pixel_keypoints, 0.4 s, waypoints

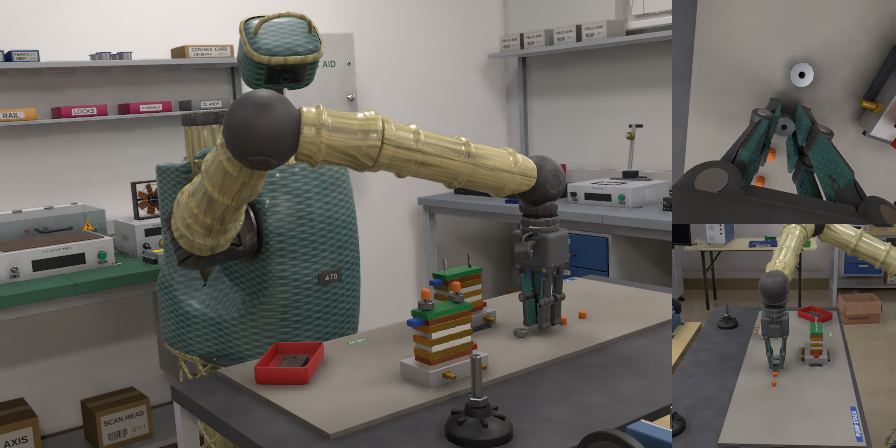R 354 156 1336, 7 98 16, -59 -9 80, 18. Camera 410, -6 -99 -15

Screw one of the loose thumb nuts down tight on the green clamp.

R696483498704586506692586489
